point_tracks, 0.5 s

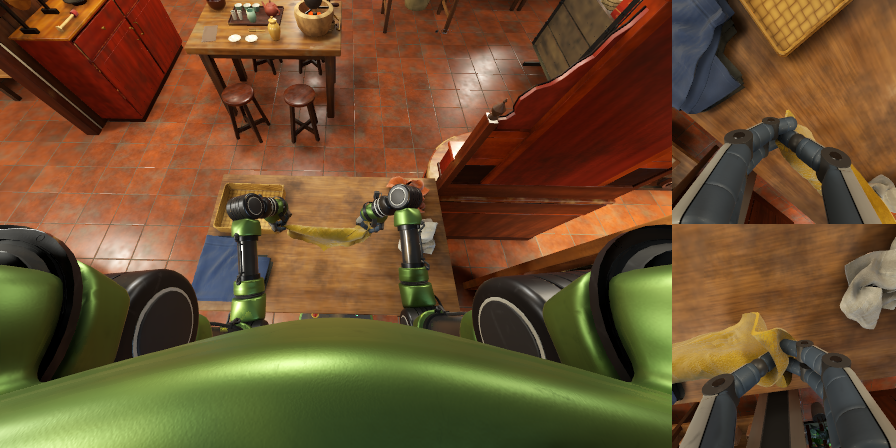R 126 12 840, 0 41 91, 100 8 -4, 0, tips 0 -12 144, 12 3 146, -12 6 146. L -199 2 841, 0 41 91, 71 -64 29, 0, tips 0 -1 143, 12 5 143, -12 -6 147. Base. Head 0 66. Camera 1811, 0 -41 -91
0: (373.4, 211.6, 0.730)
1: (365.9, 226.0, 0.840)
2: (371.2, 226.5, 0.839)
3: (0.000, -0.012, 0.144)
4: (0.012, 0.003, 0.146)
5: (-0.012, 0.006, 0.146)
10: (274.1, 208.5, 0.732)
11: (283.9, 221.7, 0.844)
12: (279.8, 225.2, 0.838)
13: (0.000, -0.001, 0.143)
14: (0.012, 0.005, 0.143)
15: (-0.012, -0.006, 0.147)
base: (0.000, 0.000, 0.000)
head: (0.000, 1.149)

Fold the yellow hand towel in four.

0: (376.5, 215.3, 0.720)
1: (368.4, 229.5, 0.830)
2: (373.8, 229.9, 0.829)
3: (0.000, 0.019, 0.125)
4: (0.012, -0.021, 0.131)
5: (-0.012, -0.019, 0.132)
10: (275.7, 213.2, 0.721)
11: (285.6, 226.0, 0.834)
12: (281.2, 229.5, 0.828)
13: (0.000, -0.028, 0.123)
14: (0.012, 0.022, 0.132)
15: (-0.012, 0.024, 0.130)
head: (0.002, 1.149)
